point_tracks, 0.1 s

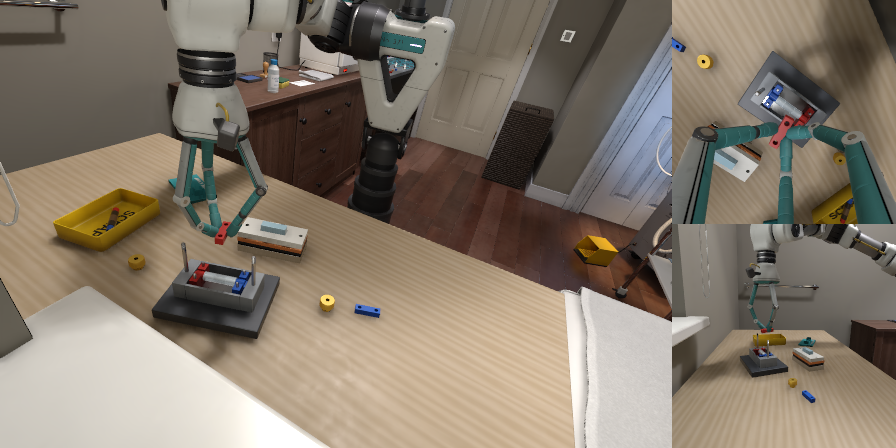R -168 6 494, -13 82 56, -99 -12 -5, 8, tips 0 -14 199, 5 6 198, -6 6 197. Base. Camera 1214, 14 -82 -55
0: (213.3, 149.6, 0.427)
1: (228.9, 228.6, 0.495)
2: (209.7, 226.3, 0.494)
3: (0.000, -0.014, 0.199)
4: (0.005, 0.006, 0.198)
5: (-0.006, 0.006, 0.197)
base: (0.000, 0.000, 0.000)

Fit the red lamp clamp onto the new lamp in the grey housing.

0: (183.9, 151.4, 0.420)
1: (199.9, 231.6, 0.486)
2: (186.3, 229.0, 0.487)
3: (0.000, -0.004, 0.196)
4: (0.000, 0.000, 0.195)
5: (0.000, 0.000, 0.195)
